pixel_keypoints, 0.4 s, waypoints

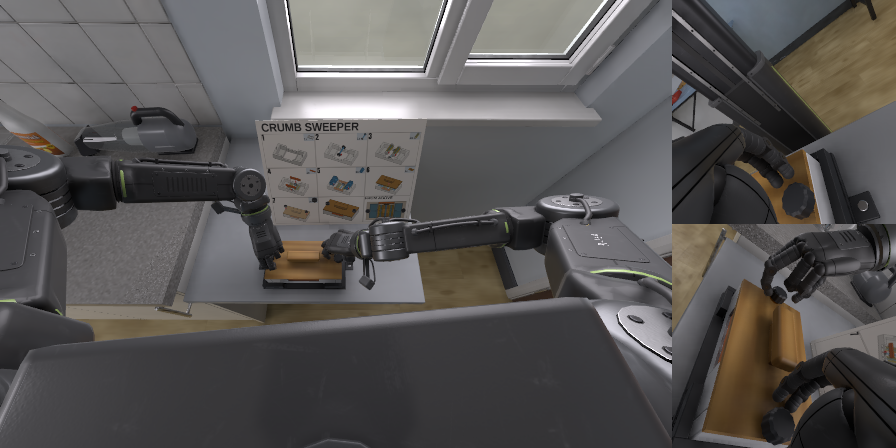R 7 89 609, 1 47 88, -90 -38 21, 40, tips 12 13 105, 21 66 106, 5 66 105, -8 34 54, -18 33 48. L -174 81 605, -1 46 89, -31 -85 43, 40, tips 13 -13 104, 19 -65 105, 6 -66 105, -8 -34 56, -18 -33 50. Base. Head -5 62. Camera 650, 0 -47 -88

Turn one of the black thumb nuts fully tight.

R503515471512552478494539475t500500500i500500500m500500500r500499502l500500501 L415513467427526476432561470t499500500m499499500r500500499l500500500 B500500500
